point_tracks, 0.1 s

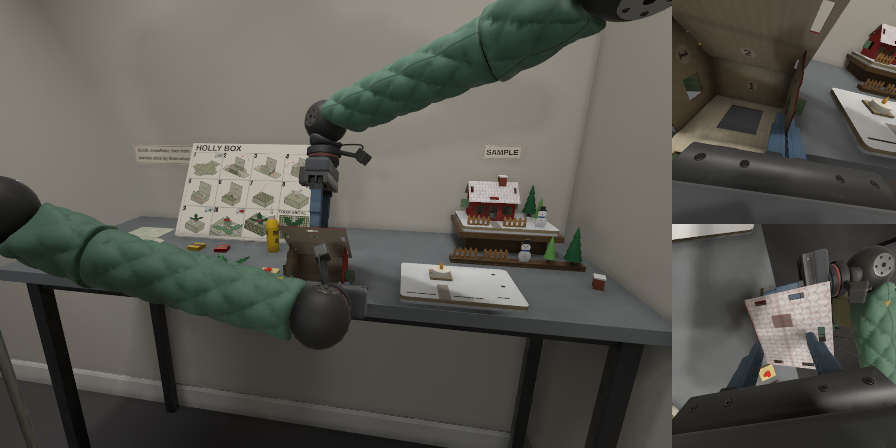R -33 0 713, -6 99 -8, -18 -9 -98, 60. L 15 127 712, 18 -2 98, 98 6 -18, 1. Base. Camera 334, 0 -96 -28
0: (322.3, 163.8, 0.723)
1: (322.5, 224.6, 0.752)
2: (313.6, 220.9, 0.674)
10: (331.0, 301.0, 0.594)
11: (347.9, 287.3, 0.710)
12: (337.5, 286.4, 0.714)
base: (0.000, 0.000, 0.000)

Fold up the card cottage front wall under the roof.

0: (321.9, 167.8, 0.721)
1: (322.1, 228.6, 0.751)
2: (313.1, 225.3, 0.672)
10: (330.9, 302.0, 0.594)
11: (347.8, 288.5, 0.710)
12: (337.7, 287.6, 0.714)
